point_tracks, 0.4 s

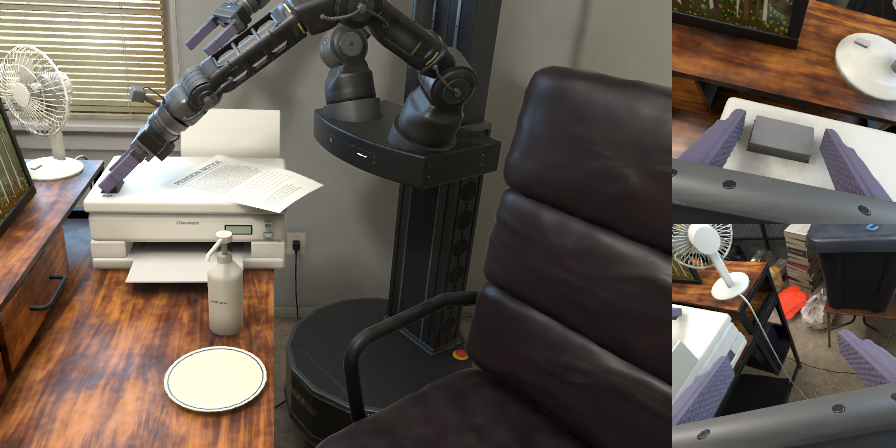R -355 -464 1653, -67 72 -18, -57 -34 75, 110. L -452 -95 1273, -74 64 22, -9 -42 90, 80. Camera 656, 5 -90 -42
0: (231.2, 15.7, 1.674)
1: (209.8, 49.4, 1.604)
2: (189.6, 43.1, 1.702)
10: (151.2, 136.4, 1.247)
11: (116.7, 167.6, 1.318)
12: (105.5, 185.3, 1.228)

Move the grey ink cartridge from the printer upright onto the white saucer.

0: (231.3, 15.7, 1.674)
1: (209.9, 49.4, 1.604)
2: (189.6, 43.0, 1.702)
10: (151.4, 136.5, 1.247)
11: (115.3, 169.9, 1.306)
12: (107.1, 182.8, 1.240)
